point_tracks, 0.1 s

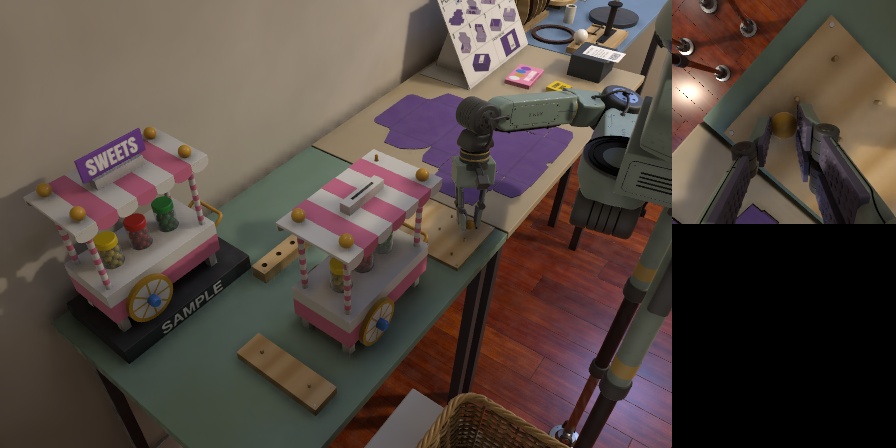R 306 -12 1338, 4 87 49, -100 7 -3, 23. Base. Camera 936, -3 -75 -66
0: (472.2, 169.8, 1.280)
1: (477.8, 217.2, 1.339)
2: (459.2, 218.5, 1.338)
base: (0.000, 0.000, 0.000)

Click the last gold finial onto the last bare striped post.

0: (469.3, 153.4, 1.246)
1: (470.2, 203.1, 1.304)
2: (461.3, 203.7, 1.304)
